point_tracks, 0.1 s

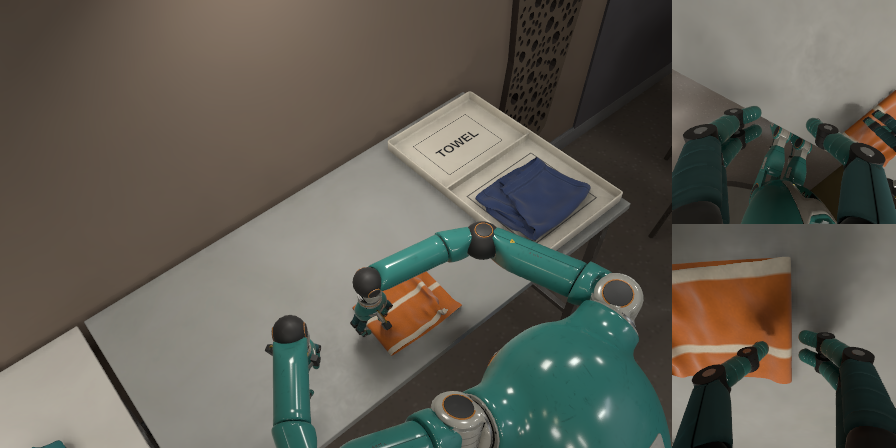R 99 262 1743, 10 53 84, -81 54 -24, 33, tips 0 -26 146, 12 24 147, -12 24 146. L -59 359 1536, 15 58 80, 34 -79 51, 49, tips 0 34 145, 12 -33 147, -12 -33 147. Base. Camera 2367, -7 -63 -77
0: (369.5, 302.3, 1.642)
1: (380.0, 316.0, 1.750)
2: (364.2, 327.3, 1.737)
3: (0.000, -0.026, 0.146)
4: (0.012, 0.024, 0.147)
5: (-0.012, 0.024, 0.146)
10: (299.7, 354.8, 1.440)
11: (314.9, 363.1, 1.554)
12: (304.4, 389.9, 1.518)
13: (0.000, 0.034, 0.145)
14: (0.012, -0.033, 0.147)
15: (-0.012, -0.033, 0.147)
base: (0.000, 0.000, 0.000)

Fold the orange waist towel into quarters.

0: (370.0, 303.1, 1.648)
1: (380.4, 316.7, 1.755)
2: (364.7, 328.0, 1.742)
5: (-0.012, 0.025, 0.147)
10: (299.7, 354.7, 1.440)
11: (315.0, 362.9, 1.554)
12: (304.3, 389.9, 1.518)
13: (0.000, 0.033, 0.145)
14: (0.012, -0.034, 0.147)
